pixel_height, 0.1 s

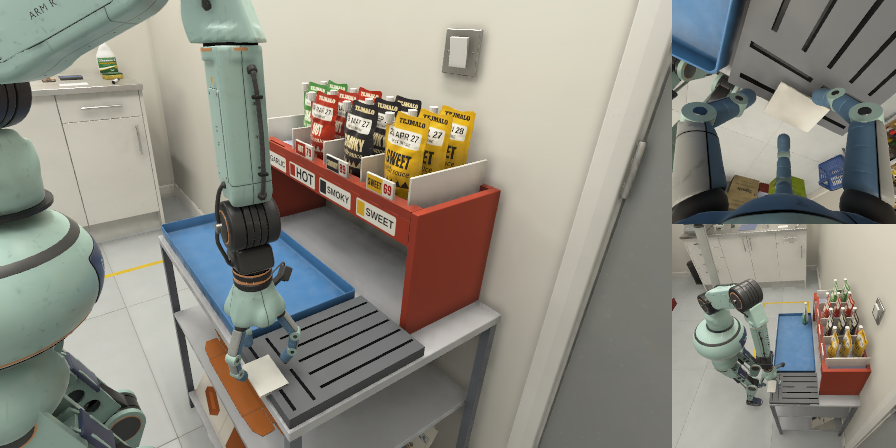R -120 517 546, 0 100 0, 56 0 -83, 72, tips 0 -44 147, 38 22 147, -38 22 147. Base. Camera 571, 1 44 90, 100 -2 0

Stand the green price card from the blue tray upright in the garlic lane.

R258355052500500500501t500500500i500500500m500500500 B500500500
